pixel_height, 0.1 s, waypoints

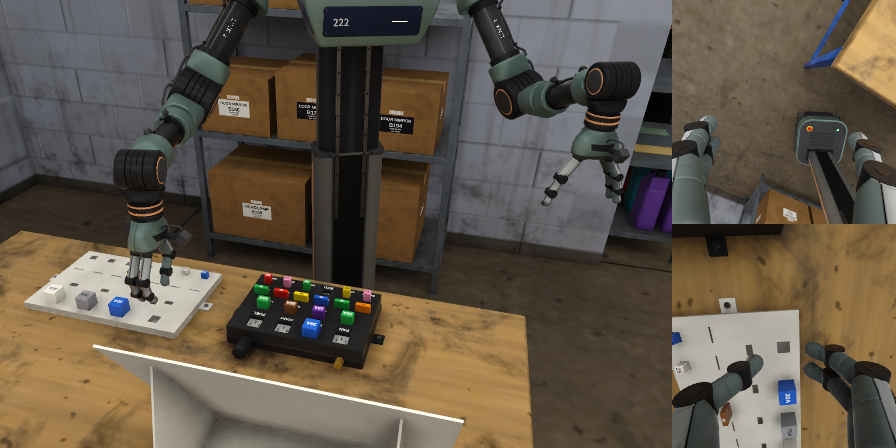R -330 601 830, -2 100 -6, -26 -6 -96, 41, tips 0 -30 145, 12 29 147, -12 28 146. L 506 474 983, 0 100 0, -98 0 -19, 126, tips 0 75 145, 12 -74 147, -12 -74 147. Base. Camera 678, 1 48 87, 100 -1 0

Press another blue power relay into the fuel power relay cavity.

R123285067500500500499t500501500i500499499m500500500 L581196204 B500500500
